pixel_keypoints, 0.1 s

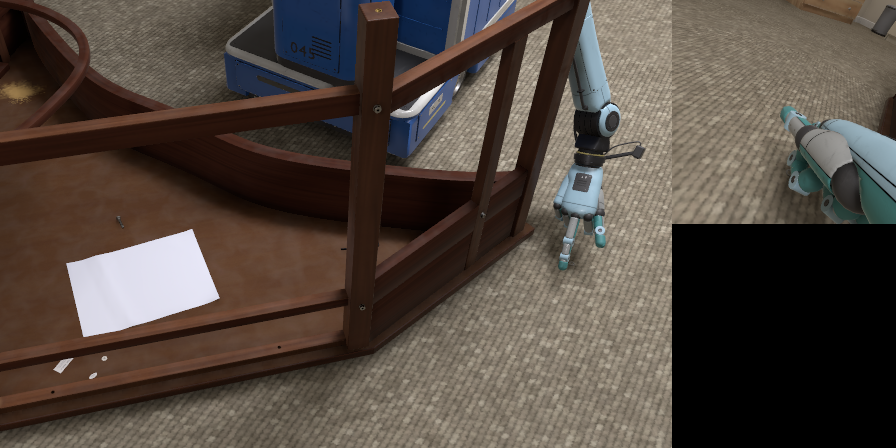R 566 23 1713, 23 71 67, -50 68 -54, 0, tips 66 124 88, 24 50 75, 5 183 121, -12 45 70, -28 44 65. Camera 1287, 2 -69 -72

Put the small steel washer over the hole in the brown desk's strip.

R735463494736520492733529491t500500500i500500500m500500500r500500500l500499501
